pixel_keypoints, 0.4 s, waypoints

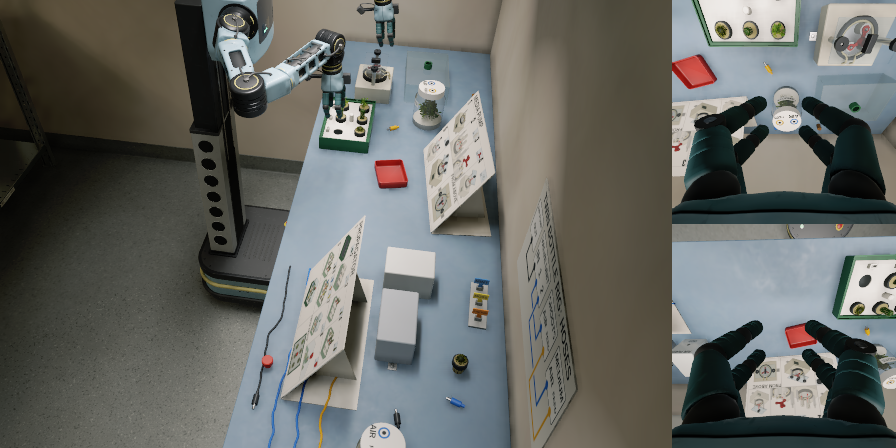R -3 -355 1911, 7 71 70, 15 -70 70, 43, tips 19 -29 131, 19 29 131, -19 29 131, -19 -30 131. L 177 -642 2156, 15 71 69, 15 -70 70, 35, tips 19 26 131, 19 -26 131, -19 -26 131, -19 25 131. Base. Camera 1425, 2 -70 -71

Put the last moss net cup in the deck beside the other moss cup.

R495276500497335502500319498t500500500i500499501m500500500r500500501 L546174500550218498549228501t500500500i500500500m500500500r500500501 B499441500
